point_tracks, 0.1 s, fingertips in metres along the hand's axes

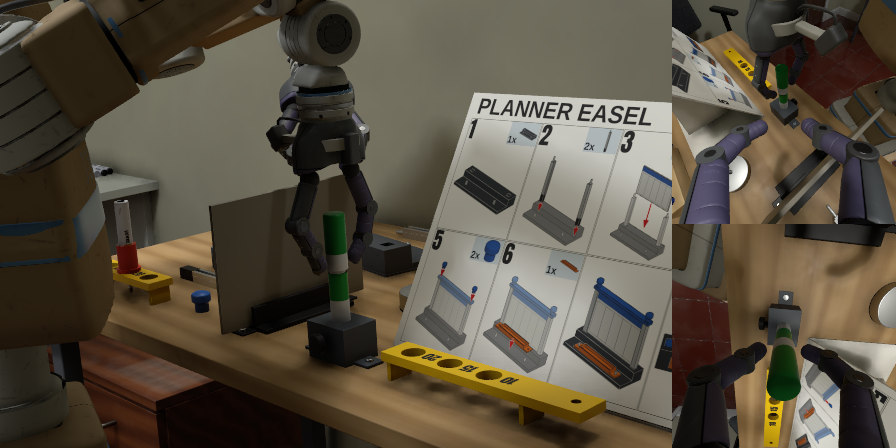R 1 33 1174, 8 97 23, 72 -21 66, 35, tips 0 -26 146, 0 25 146. L -14 -72 1282, 9 76 -64, -100 8 -4, 34, tips 0 26 146, 0 -25 147. Base. Camera 416, -7 -97 -23
0: (327.2, 143.4, 1.147)
1: (317.3, 259.9, 1.156)
2: (353.9, 248.2, 1.192)
3 thumb: (0.000, -0.026, 0.146)
4 index: (0.000, 0.025, 0.146)
10: (315.4, 91.3, 1.359)
11: (300.1, 163.3, 1.281)
12: (345.9, 159.8, 1.283)
13 thumb: (0.000, 0.026, 0.146)
14 index: (0.000, -0.025, 0.147)
base: (0.000, 0.000, 0.000)

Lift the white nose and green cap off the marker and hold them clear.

0: (327.4, 143.4, 1.147)
1: (319.2, 259.2, 1.158)
2: (352.5, 248.6, 1.191)
3 thumb: (0.000, -0.022, 0.146)
4 index: (0.000, 0.021, 0.146)
10: (315.3, 91.3, 1.359)
11: (299.9, 163.3, 1.281)
12: (345.8, 159.8, 1.283)
